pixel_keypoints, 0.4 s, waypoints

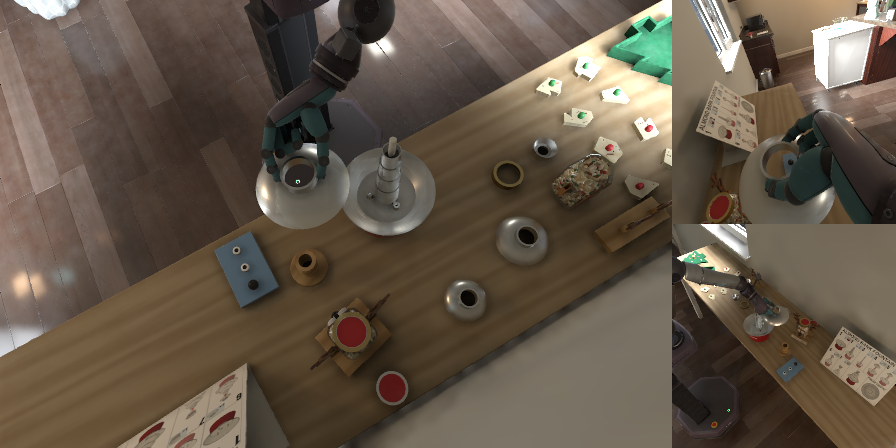R -58 -80 604, 7 92 39, -100 5 6, 33, tips 15 13 124, 16 78 125, 6 45 62, -10 42 56, -22 42 51. Base. Camera 1776, -7 -33 -94

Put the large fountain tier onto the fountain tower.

R557218543565344542542344542t502522496i502477495m500500500r500500500l501500501
